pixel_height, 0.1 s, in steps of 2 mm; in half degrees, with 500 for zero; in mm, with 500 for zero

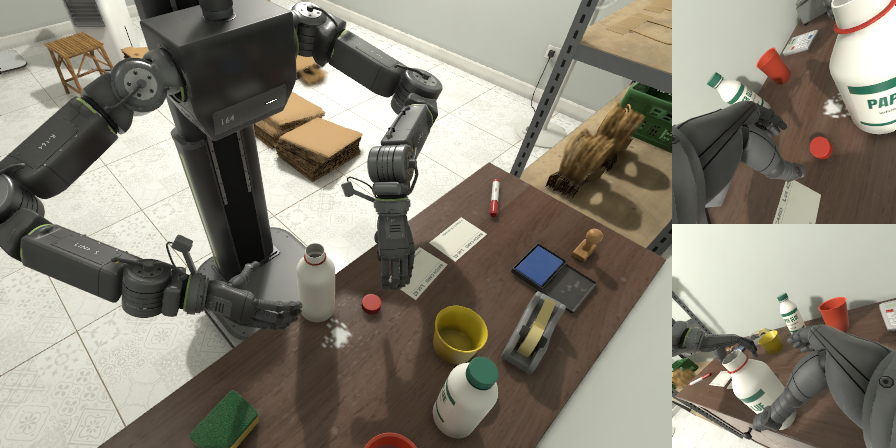R -96 578 394, 68 37 63, 68 0 -73, 81, tips 13 -19 99, 18 97 100, 3 98 101, -10 98 97, -24 96 80. L 97 629 469, -2 100 -1, -11 0 99, 56, tips 13 -8 105, 17 -76 106, 3 -76 105, -10 -79 102, -23 -80 90. Camera 1536, 1 73 68, 100 -1 0

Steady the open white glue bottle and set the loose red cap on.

R277287474500500500500t500500500i500500500m500500500r500501500l500500500 L381273446500501498510t500508499i500498499m500498500r500500500l500500500
